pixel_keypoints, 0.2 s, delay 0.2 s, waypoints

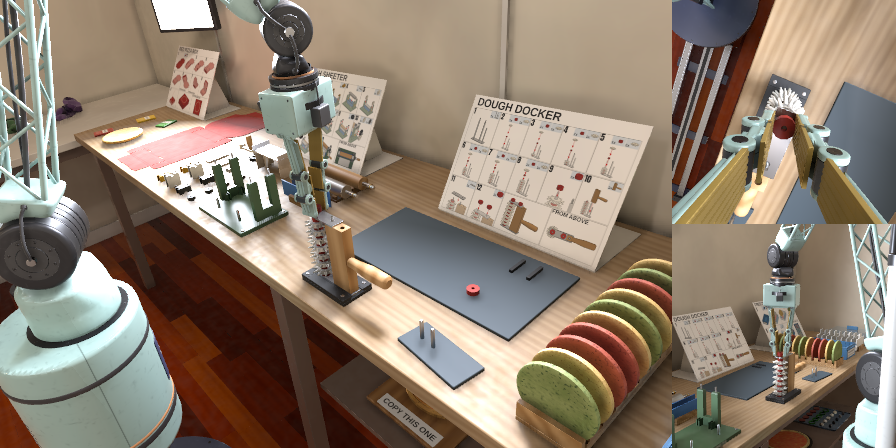R -44 -46 1049, 13 86 50, 58 -47 66, 23. Camera 672, -13 -86 -50

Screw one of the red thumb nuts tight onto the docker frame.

R469383500470468511485462489
